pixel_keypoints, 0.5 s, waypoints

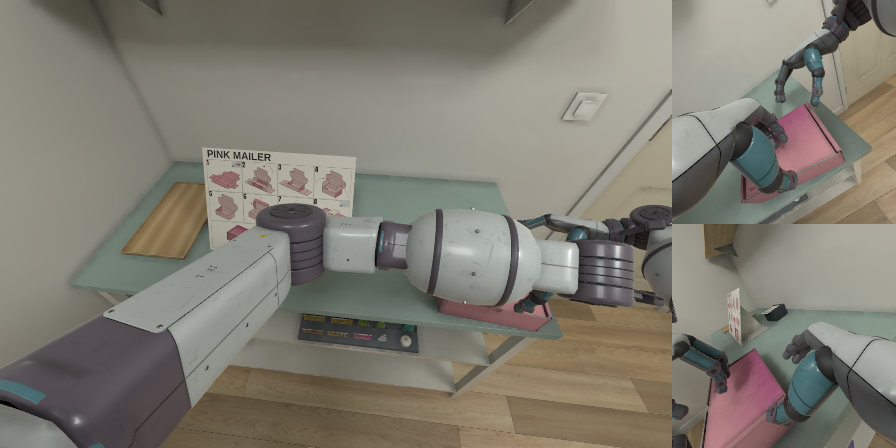R 505 77 734, -71 68 16, -50 -66 56, 92, tips 21 5 153, 30 116 155, 6 118 154. L 403 150 629, 0 71 70, -19 69 -70, 52, tips 22 -21 153, 30 -95 155, 5 -93 155. Base. Head 6 47. Camera 1482, 0 -68 -73

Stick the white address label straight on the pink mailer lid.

R739463447698521504679484462t500519500i500483499m500478500 L698545450671613472668578455t500493500i500508500m500506500 B500500500
